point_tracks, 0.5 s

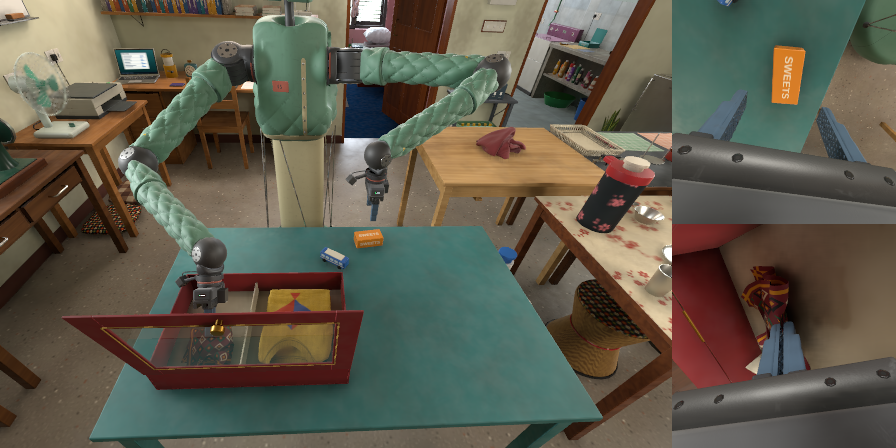R -339 288 851, 1 100 -2, -5 2 100, 2. L 124 -50 1102, -3 78 63, -5 -63 78, 80. Base. Camera 813, 3 -78 -63
0: (208.9, 285.2, 0.853)
1: (207.6, 331.3, 0.840)
2: (210.5, 328.7, 0.862)
10: (374.2, 178.9, 1.027)
11: (368.5, 200.5, 1.141)
12: (372.5, 217.6, 1.063)
base: (0.000, 0.000, 0.000)

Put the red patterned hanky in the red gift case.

0: (211.4, 285.2, 0.873)
1: (210.0, 330.3, 0.859)
2: (212.6, 328.1, 0.879)
